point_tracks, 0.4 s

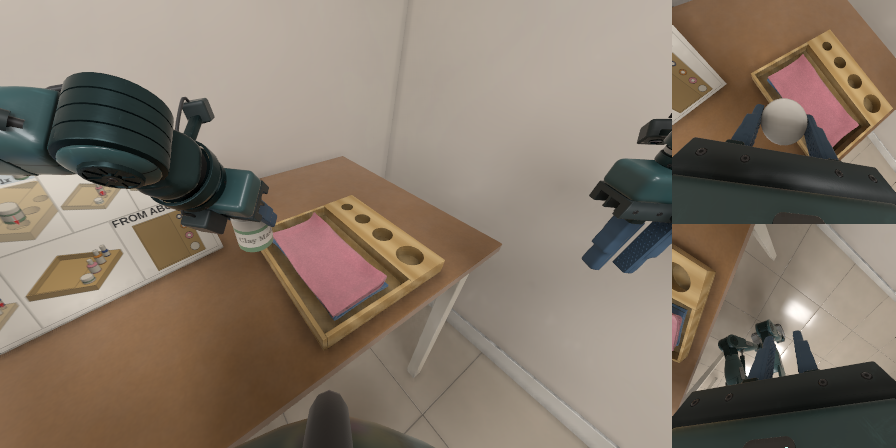R 345 44 304, -1 79 61, 99 10 -12, 26. L -132 -12 376, 12 25 96, 98 13 -15, 55. Base. Camera 404, 0 -79 -61
0: (699.7, 169.5, 0.230)
1: (590.5, 256.4, 0.306)
2: (631.8, 260.6, 0.301)
10: (198.7, 183.5, 0.261)
11: (272.4, 218.1, 0.371)
12: (227.6, 212.0, 0.382)
base: (0.000, 0.000, 0.000)

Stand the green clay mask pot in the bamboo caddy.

0: (700.2, 169.4, 0.230)
1: (590.7, 256.3, 0.306)
2: (632.0, 260.6, 0.301)
10: (291.8, 187.8, 0.293)
11: (335.0, 219.5, 0.400)
12: (297.6, 212.9, 0.415)
